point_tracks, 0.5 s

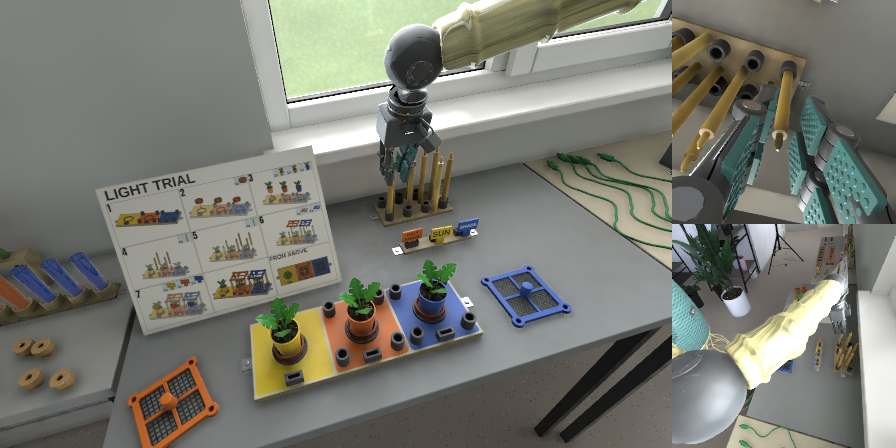R 120 -111 664, 2 57 82, -97 23 -13, 21. Base. Camera 517, -8 -75 -66
0: (402.2, 120.3, 0.565)
1: (402.8, 166.8, 0.667)
2: (384.2, 170.9, 0.662)
base: (0.000, 0.000, 0.000)

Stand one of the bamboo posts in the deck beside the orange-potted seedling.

0: (402.1, 120.2, 0.565)
1: (398.1, 167.7, 0.665)
2: (388.8, 169.7, 0.662)
